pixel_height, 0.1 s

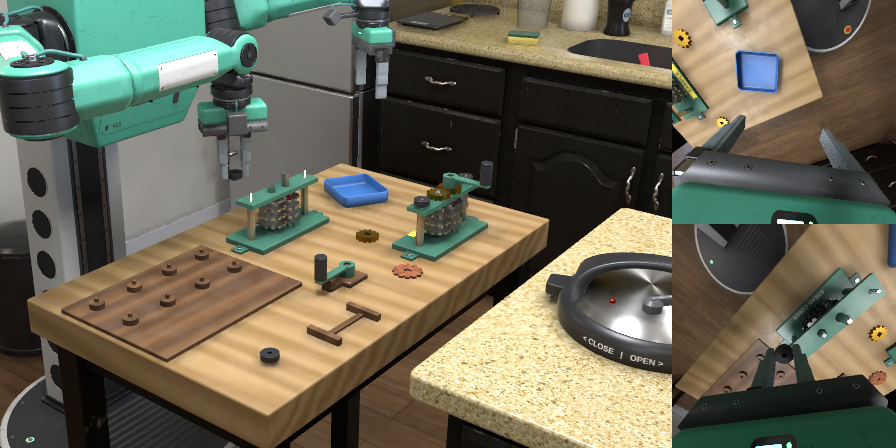R -167 565 1533, 1 100 1, 95 -1 31, 25. L 77 496 1853, 0 100 -2, -31 2 95, 110. Base. Camera 699, 1 40 92, 100 -1 0

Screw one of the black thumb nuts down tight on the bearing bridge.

R242166144499482500494 L370084203 B500500500
